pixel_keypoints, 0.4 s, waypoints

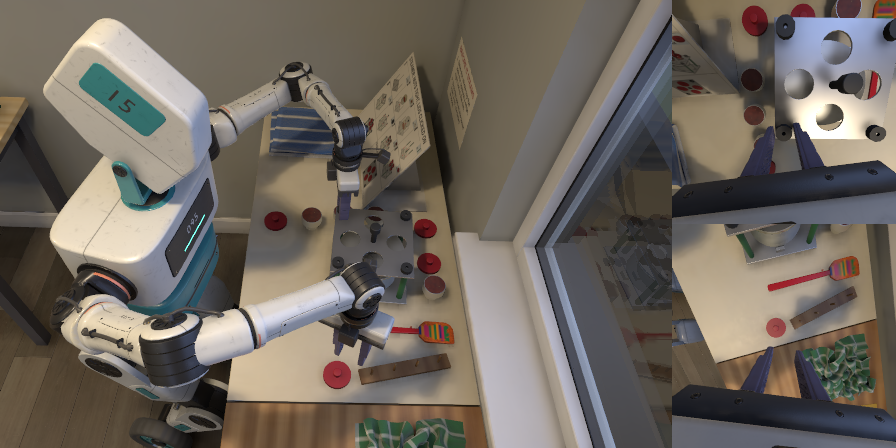R 30 260 1046, -5 62 78, 91 35 -23, 40. L 18 -39 1333, -4 62 78, 9 78 -61, 35. Base. Camera 1172, 5 -62 -78

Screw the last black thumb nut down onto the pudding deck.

R518649500 L509428500515483506497469494 B500500500
